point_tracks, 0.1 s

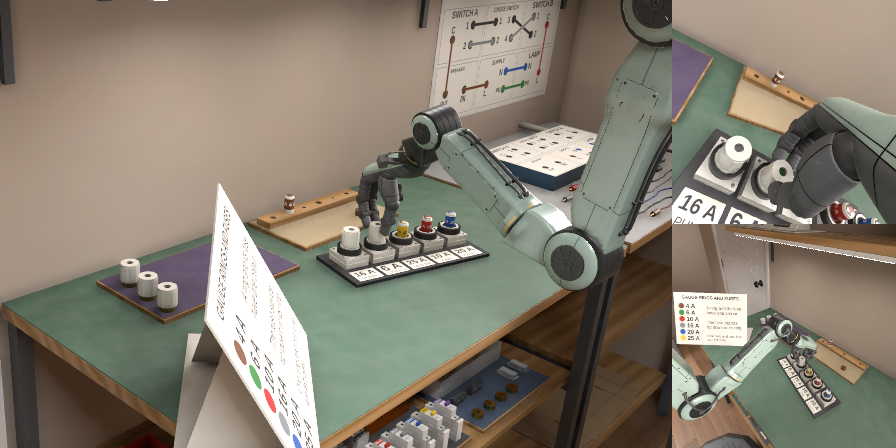R 82 -2 1696, -8 92 38, -47 -37 80, 25, tips 18 34 148, 31 77 150, 8 78 150, -13 51 68. Base. Camera 723, 8 -92 -38
0: (383.3, 164.2, 1.651)
1: (382.8, 226.2, 1.679)
2: (371.1, 217.8, 1.714)
3: (0.018, 0.034, 0.148)
4: (0.031, 0.077, 0.150)
5: (0.008, 0.078, 0.150)
6: (-0.013, 0.051, 0.068)
base: (0.000, 0.000, 0.000)

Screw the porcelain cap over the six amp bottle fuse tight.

0: (383.6, 164.1, 1.652)
1: (379.2, 224.7, 1.685)
2: (375.6, 218.8, 1.711)
3: (0.022, 0.060, 0.140)
4: (0.029, 0.064, 0.146)
5: (0.007, 0.066, 0.145)
6: (-0.013, 0.052, 0.068)
base: (0.000, 0.000, -0.001)
